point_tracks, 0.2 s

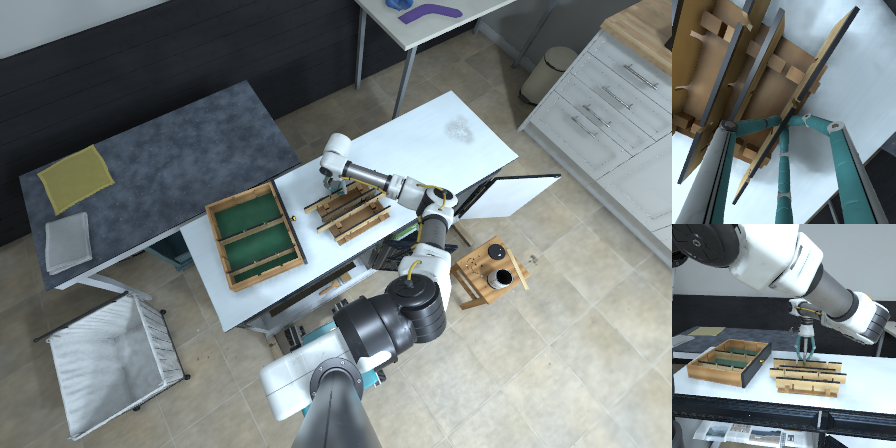R 8 -140 1252, 0 38 92, -52 -79 33, 8, tips 0 -10 201, 8 6 200, -9 6 200. Camera 1157, 0 -38 -92
0: (336.9, 174.6, 1.141)
1: (338.5, 192.2, 1.247)
2: (335.1, 187.3, 1.256)
3: (0.000, -0.010, 0.201)
4: (0.008, 0.006, 0.200)
5: (-0.009, 0.006, 0.200)

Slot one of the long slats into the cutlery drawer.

0: (336.9, 174.6, 1.141)
1: (338.2, 191.7, 1.248)
2: (335.4, 187.7, 1.256)
3: (0.000, -0.008, 0.199)
4: (0.004, 0.002, 0.200)
5: (-0.008, 0.004, 0.200)
